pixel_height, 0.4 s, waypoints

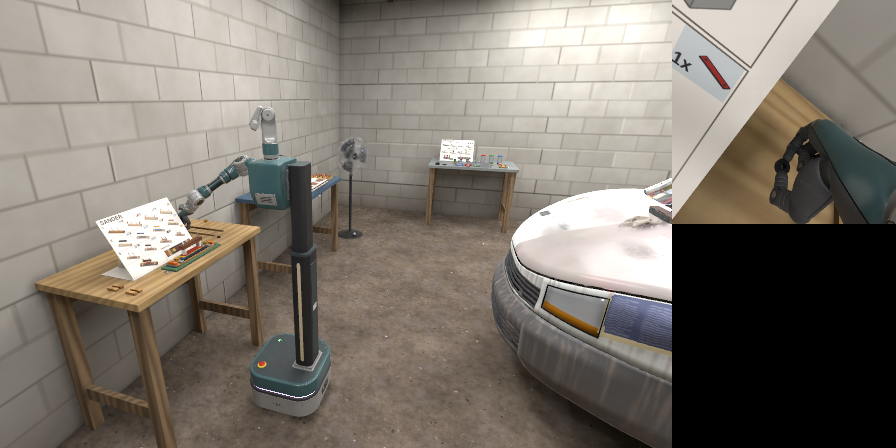R -876 719 1941, 0 100 -1, -95 1 31, 6, tips 18 32 106, 18 61 108, 6 44 63, -10 41 57, -21 41 52. Base. Camera 768, 0 33 94, 100 0 0

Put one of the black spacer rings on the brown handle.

R187218112500500500494t500504498i501496498m500500500r500501499l500501499 B500500500
